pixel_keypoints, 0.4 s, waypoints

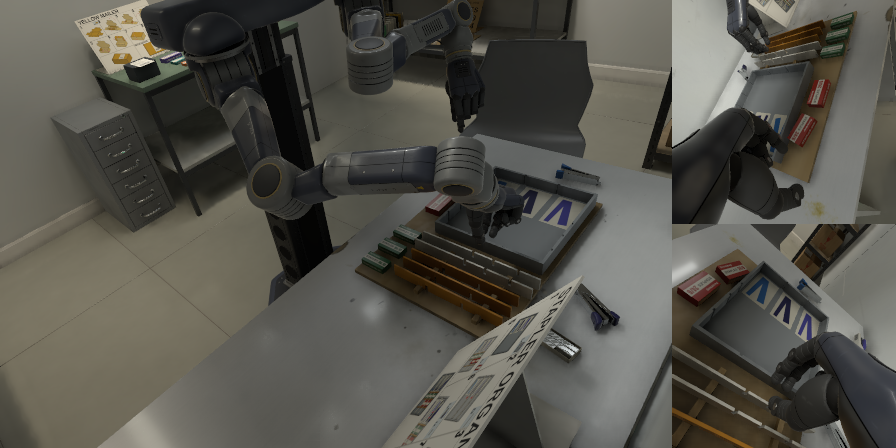R 270 17 815, 16 78 61, 68 -53 50, 12, tips 15 34 124, 24 60 126, 7 60 126, -10 40 66, -21 39 59. L 293 -246 1083, 16 78 61, -2 -61 79, 24, tips 15 -20 124, 15 -75 126, 6 -43 75, -10 -40 66, -21 -39 60. Base. Camera 1397, -16 -78 -61

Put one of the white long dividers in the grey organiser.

R647473548641554546648542542t500499500i500500500m500500500r500500500l500500500 L620273500618341497622351503t500500500i499500499m500501500r500500500l500500500 B500500500
